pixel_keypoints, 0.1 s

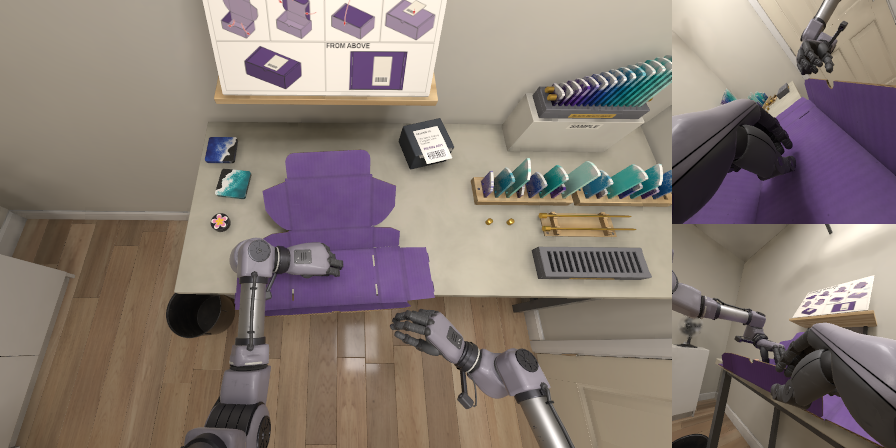R 145 245 710, -82 0 58, -31 -84 -45, 18, tips 15 30 124, 22 62 125, 5 64 126, -11 40 66, -27 38 59. L -15 126 799, 42 29 86, -90 20 38, 10, tips 16 -36 124, 22 -61 125, 5 -61 125, -11 -40 66, -27 -38 60. Base. Head 0 69. Camera 1662, 0 -36 -93

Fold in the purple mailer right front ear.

R626674527573669507570654516t500502499i500498500m500498499r500500500l500500501 L470566515482580520503576505t504532503i500500500m500500500r500500500l500500499
